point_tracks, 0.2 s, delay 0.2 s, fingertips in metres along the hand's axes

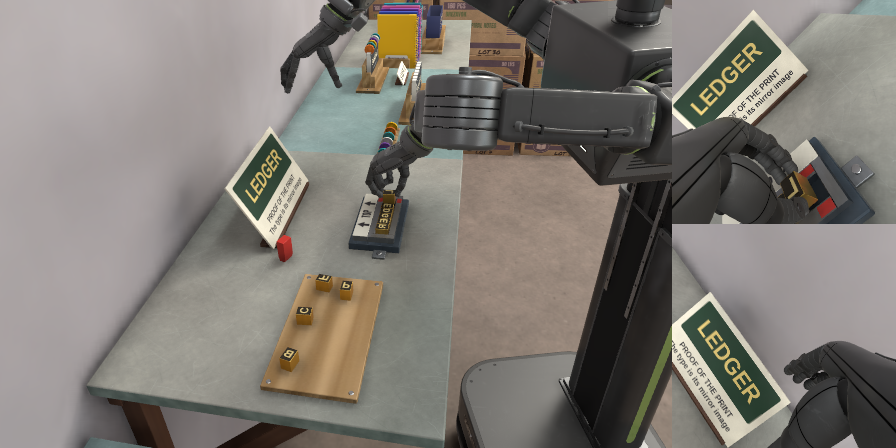R -46 -271 1091, 6 82 57, -100 9 -3, 81, tips 13 -10 103, 18 89 104, 3 90 105, -11 90 102, -24 88 86. L 105 -66 1110, 5 82 57, 98 8 -21, 19, tips 13 -23 104, 20 -55 105, 6 -55 105, -9 -35 47, -18 -35 43. Base. Camera 639, -5 -82 -57
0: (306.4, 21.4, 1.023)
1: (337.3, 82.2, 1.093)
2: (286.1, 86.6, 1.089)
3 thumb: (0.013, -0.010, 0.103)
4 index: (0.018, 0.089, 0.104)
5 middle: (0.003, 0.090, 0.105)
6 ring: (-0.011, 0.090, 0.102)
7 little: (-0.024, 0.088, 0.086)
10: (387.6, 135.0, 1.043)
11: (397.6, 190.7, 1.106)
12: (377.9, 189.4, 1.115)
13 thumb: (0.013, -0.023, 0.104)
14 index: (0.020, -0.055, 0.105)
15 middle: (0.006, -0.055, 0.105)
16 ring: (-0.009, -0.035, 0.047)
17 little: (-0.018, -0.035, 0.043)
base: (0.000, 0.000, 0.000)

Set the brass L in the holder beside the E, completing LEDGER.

0: (306.6, 21.4, 1.022)
1: (337.4, 82.3, 1.092)
2: (286.1, 86.5, 1.089)
10: (387.5, 136.5, 1.041)
11: (393.9, 191.9, 1.107)
12: (381.4, 191.0, 1.112)
13 thumb: (0.015, -0.037, 0.100)
14 index: (0.019, -0.048, 0.103)
15 middle: (0.005, -0.049, 0.103)
